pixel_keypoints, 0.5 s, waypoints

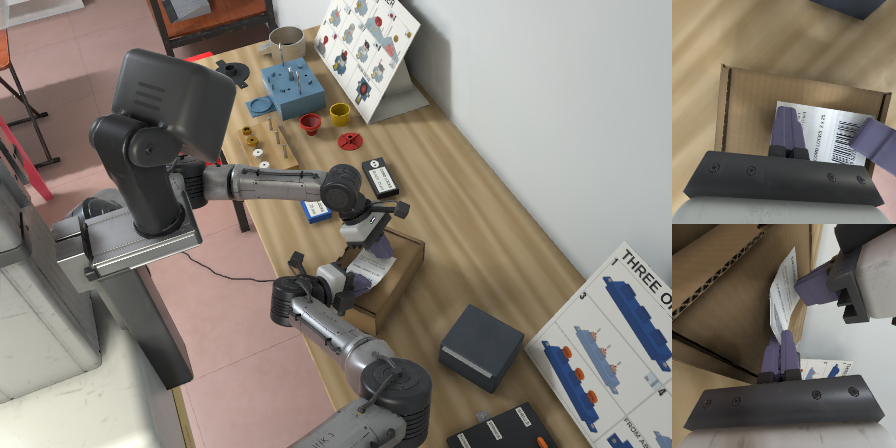R 49 119 1234, 76 -13 64, 20 -89 -41, 0. L 98 57 1288, 51 74 44, -53 67 -52, 0. Base. Camera 1116, -7 -64 -76

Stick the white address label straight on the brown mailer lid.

R477606500521597502526577498 L518477502543545502548535502 B499500500
